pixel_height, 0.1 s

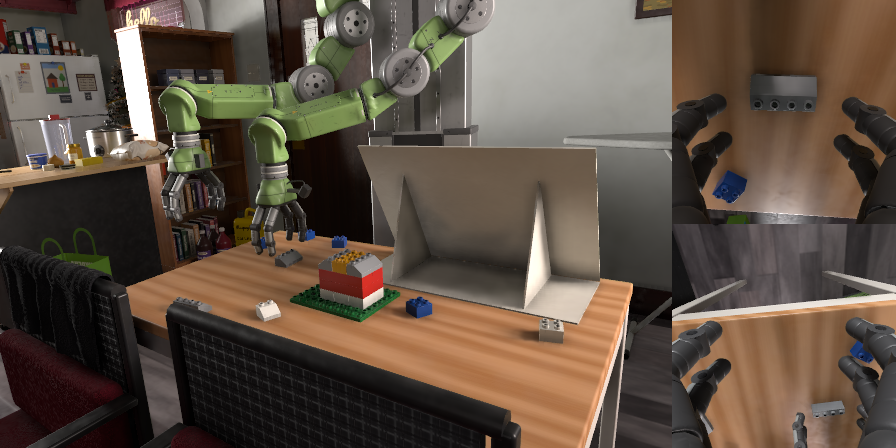R -350 237 1115, 0 100 0, 65 0 76, 100, tips 19 -58 146, 18 58 146, -18 57 147, -18 -57 147. L -145 310 1048, 0 100 0, -52 0 -86, 94, tips 18 55 147, 18 -55 146, -18 -55 147, -18 54 147. Base. Camera 358, -2 25 97, 100 6 0

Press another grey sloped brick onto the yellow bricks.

R195209121500500500499t500501500i500500500m500500499r500500499 L280246034500500500479t500490500i500513500m500511500r500488500 B500500500
